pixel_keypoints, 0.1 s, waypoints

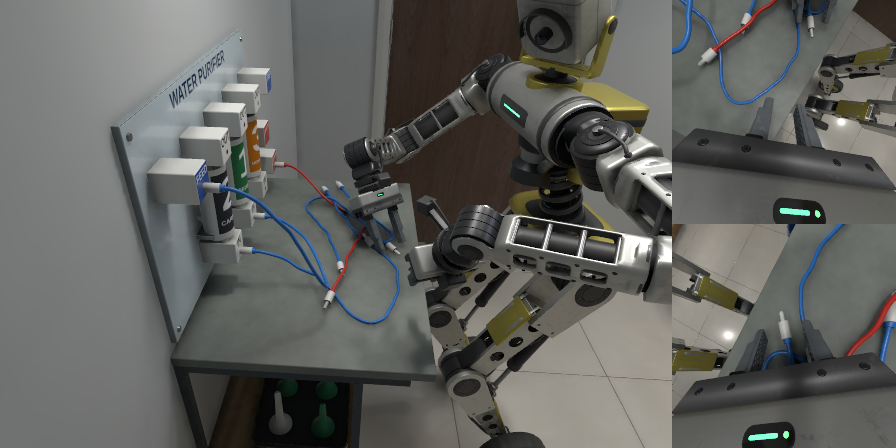R 122 39 1017, 33 94 2, -83 30 -47, 50. L 156 94 800, -17 39 90, 96 -15 25, 30. Base. Camera 616, 1 -83 -55

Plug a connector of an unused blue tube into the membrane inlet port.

R536450500565518502539534500 L613544501 B500500500
